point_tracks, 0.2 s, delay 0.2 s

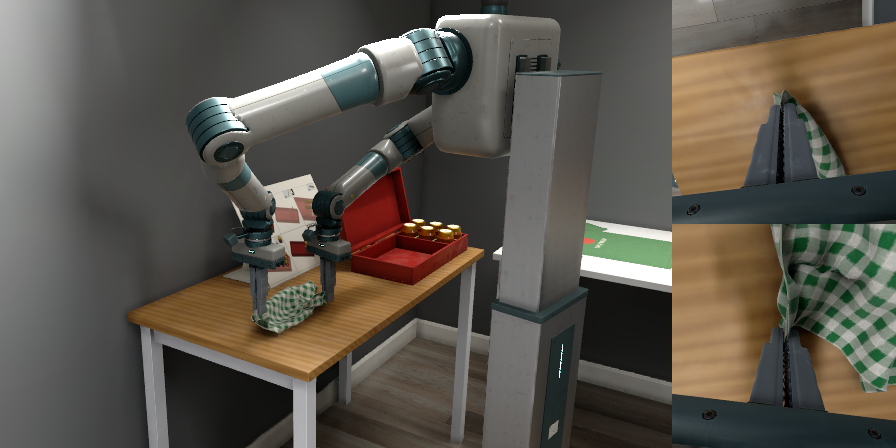R -22 199 1787, -1 96 27, -69 -20 69, 3. L -186 205 1580, -1 96 27, -84 -15 52, 2. Base. Camera 700, 1 -96 -26
0: (327.3, 253.7, 1.755)
1: (329.9, 296.3, 1.779)
2: (324.1, 293.9, 1.795)
10: (257.6, 260.7, 1.548)
11: (255.0, 306.4, 1.585)
12: (262.2, 308.4, 1.574)
base: (0.000, 0.000, 0.000)

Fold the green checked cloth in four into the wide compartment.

0: (321.7, 220.8, 1.750)
1: (324.9, 263.8, 1.775)
2: (318.0, 261.9, 1.790)
10: (255.0, 236.3, 1.535)
11: (252.8, 283.2, 1.572)
12: (259.3, 284.8, 1.562)
